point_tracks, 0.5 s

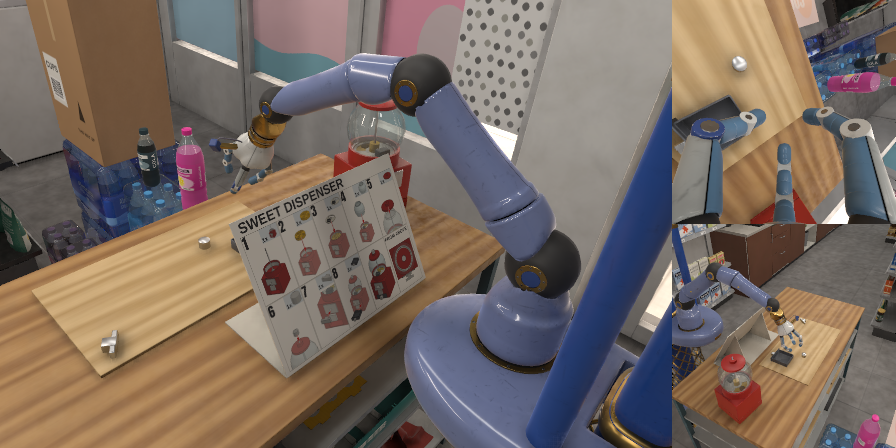R -226 -105 1206, -44 52 73, 19 -74 64, 49, tips 0 -32 146, 28 16 147, -28 17 147. Base. Camera 766, 5 -83 -56
0: (255.2, 145.7, 1.118)
1: (233.6, 188.5, 1.183)
2: (242.8, 168.2, 1.228)
3: (0.000, -0.032, 0.146)
4: (0.028, 0.016, 0.147)
5: (-0.028, 0.017, 0.147)
base: (0.000, 0.000, 0.000)

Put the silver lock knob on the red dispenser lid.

0: (219.7, 183.3, 1.128)
1: (199.0, 226.9, 1.182)
2: (203.1, 204.7, 1.228)
4: (0.028, 0.016, 0.146)
